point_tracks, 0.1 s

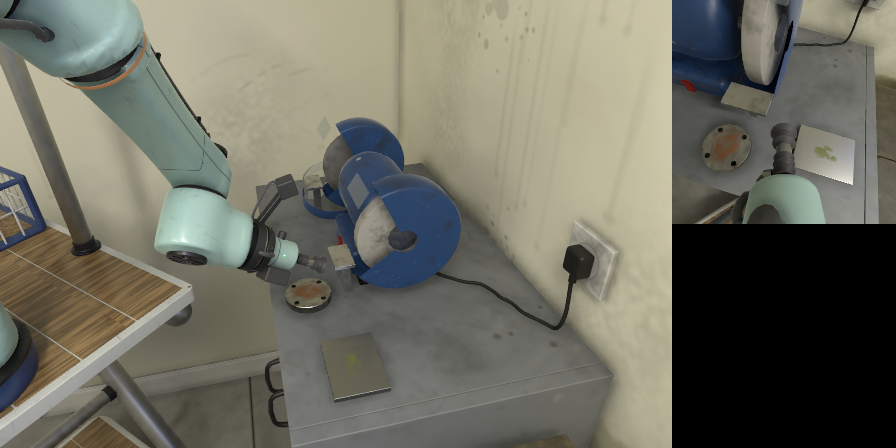R -21 60 697, 78 28 56, 54 14 -83, 40. Camera 542, -6 -85 -52
0: (248.3, 243.4, 0.630)
1: (310.7, 260.0, 0.721)
2: (331.9, 268.8, 0.672)

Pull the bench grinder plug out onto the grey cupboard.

0: (266.3, 256.8, 0.592)
1: (332.6, 269.4, 0.681)
2: (355.5, 280.6, 0.631)
